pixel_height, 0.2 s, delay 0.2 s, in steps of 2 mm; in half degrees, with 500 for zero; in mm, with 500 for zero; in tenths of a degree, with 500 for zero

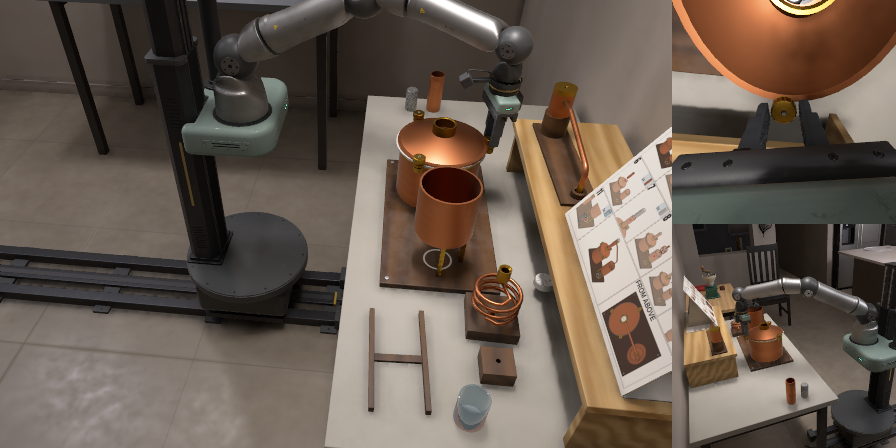R 372 712 1108, -1 100 0, -8 0 100, 32. Base. Camera 1596, 1 67 75, 100 -1 0

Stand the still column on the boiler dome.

R491132447500500500509
